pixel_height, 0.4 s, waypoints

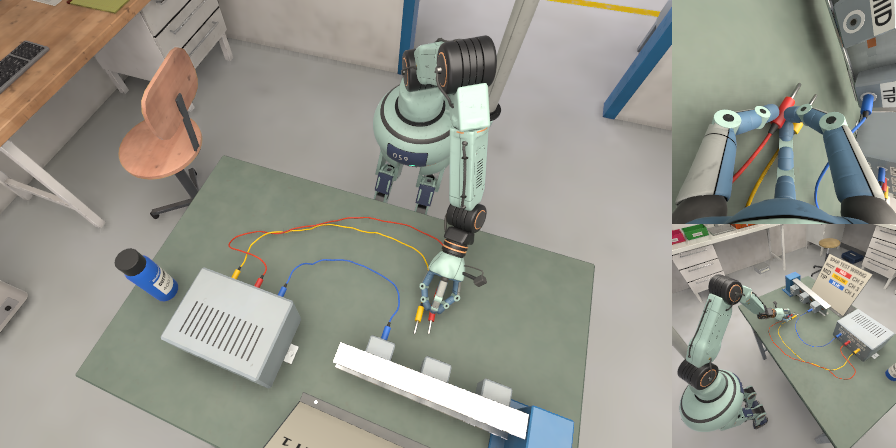R 189 987 303, -31 59 -74, -91 -40 7, 10, tips 0 -15 145, 8 4 144, -11 10 146. Base. Camera 1005, -6 87 49, 100 7 0

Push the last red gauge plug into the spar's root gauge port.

R433307018500500500490t500502499i500500500m504494498 B500500500
